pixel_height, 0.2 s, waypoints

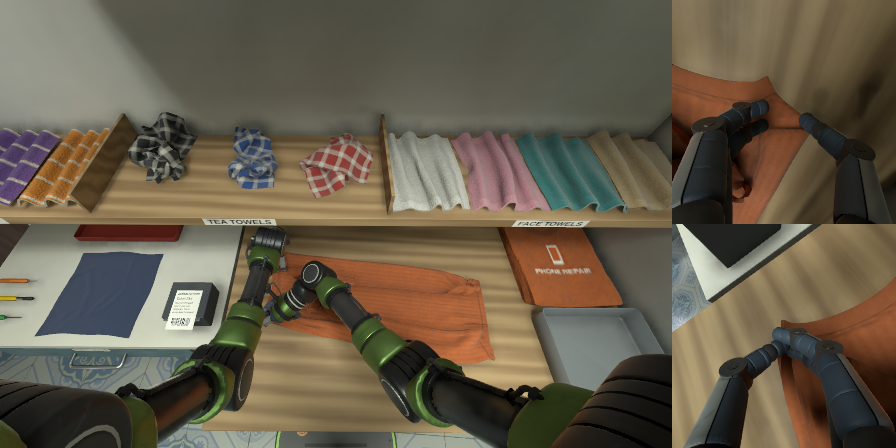R -205 901 313, -59 80 11, 41 18 89, 0, tips 0 -1 144, 12 -4 144, -12 9 146. L -183 913 499, 0 100 -1, -13 1 99, 33, tips 0 26 145, 12 -24 147, -12 -24 147. Base. Head 0 54. Camera 933, 0 82 58, 100 0 0

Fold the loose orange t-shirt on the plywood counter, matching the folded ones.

R266313033t500530478i500481487m500472485 L281259019500500500499t500500500i500500500m500500500 B500500500 E500500
